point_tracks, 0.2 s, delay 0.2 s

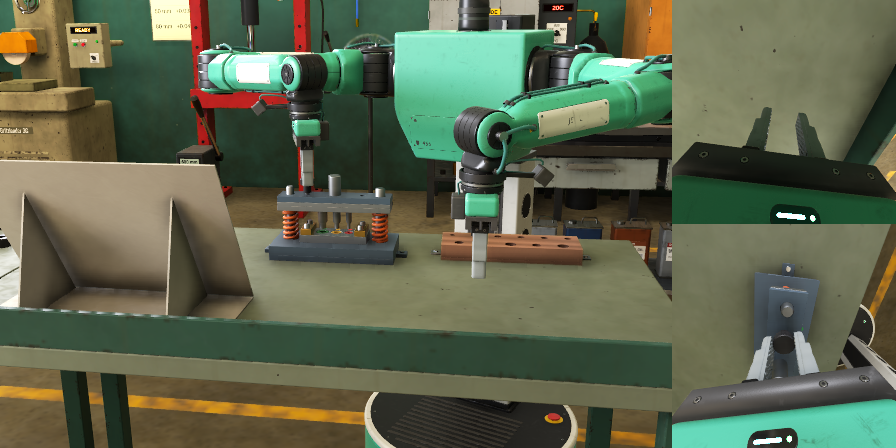R -58 -92 1517, 1 96 27, -12 -27 96, 26. L 221 65 1166, 1 96 27, -18 26 -95, 32. Base. Camera 474, -2 -96 -27
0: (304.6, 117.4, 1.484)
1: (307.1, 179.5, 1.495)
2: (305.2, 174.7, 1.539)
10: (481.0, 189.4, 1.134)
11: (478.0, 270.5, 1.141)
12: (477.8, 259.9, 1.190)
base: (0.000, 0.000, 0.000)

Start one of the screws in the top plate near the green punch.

0: (304.8, 118.9, 1.484)
1: (303.2, 179.4, 1.509)
2: (309.3, 177.6, 1.525)
10: (480.9, 189.6, 1.134)
11: (477.8, 270.7, 1.141)
12: (477.7, 260.1, 1.190)
